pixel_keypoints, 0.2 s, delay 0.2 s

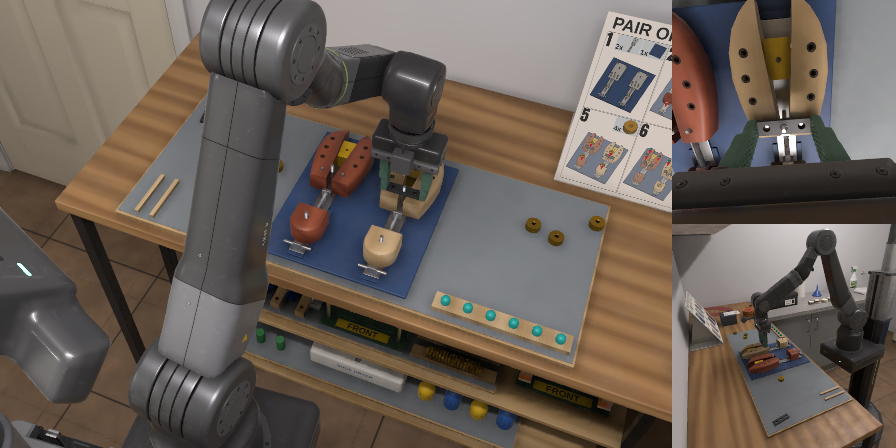R 115 -62 1227, 0 62 78, 93 29 -23, 57. Base. Camera 993, 0 -63 -78

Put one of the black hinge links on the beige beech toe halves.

R573370503548438502586454504
